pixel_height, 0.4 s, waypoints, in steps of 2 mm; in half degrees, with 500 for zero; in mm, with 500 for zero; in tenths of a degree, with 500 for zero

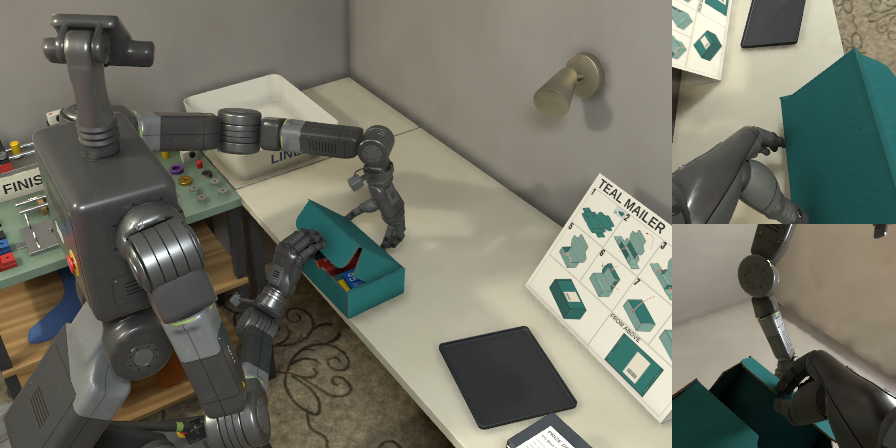R -71 1016 1280, 71 4 70, -10 -98 16, 9, tips 14 38 124, 21 61 123, 3 64 125, -13 61 122, -28 60 110. L 52 1046 1362, -44 86 25, -76 -51 41, 91, tips 15 7 124, 25 -96 127, 4 -101 125, -12 -102 122, -28 -101 104. Base. Camera 1894, -1 60 80, 100 2 0

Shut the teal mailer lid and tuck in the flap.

R317248432485500525544t501474499i500523503m500522500r501518498l500519500 L367230422495502493498t500500500i501503500m500500500r500501500l500500500 B500500500
